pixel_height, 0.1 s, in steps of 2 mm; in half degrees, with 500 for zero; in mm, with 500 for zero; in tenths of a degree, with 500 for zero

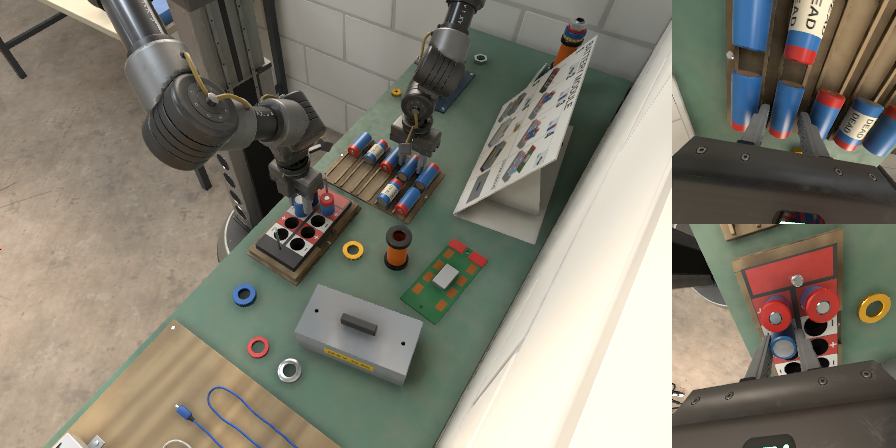R -115 842 650, 0 100 0, 81 0 -58, 31. L 153 880 797, -1 100 0, -81 0 58, 41. Base. Camera 1708, -3 82 57, 100 4 0

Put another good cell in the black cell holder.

R300203432500500500469 L410163414500500500461 B500500500
